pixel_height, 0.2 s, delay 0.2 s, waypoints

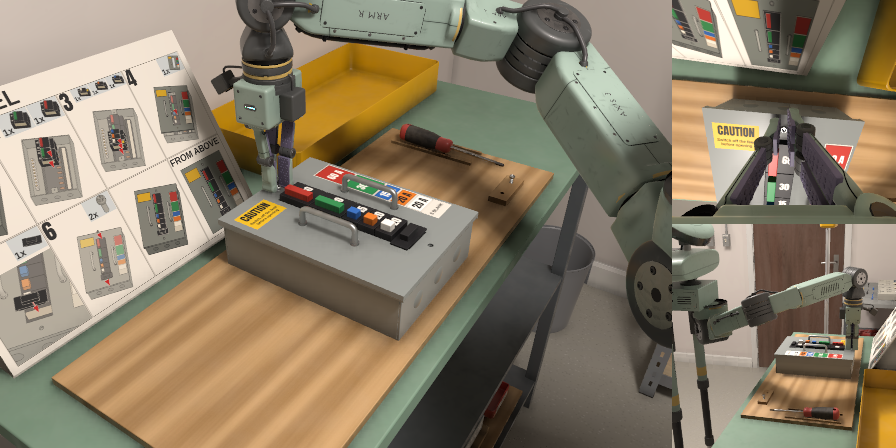R -87 443 768, 0 100 0, 48 0 88, 8. Base. Camera 548, 0 56 83, 100 0 0

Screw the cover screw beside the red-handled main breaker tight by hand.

R272177106501438499504 B500500500
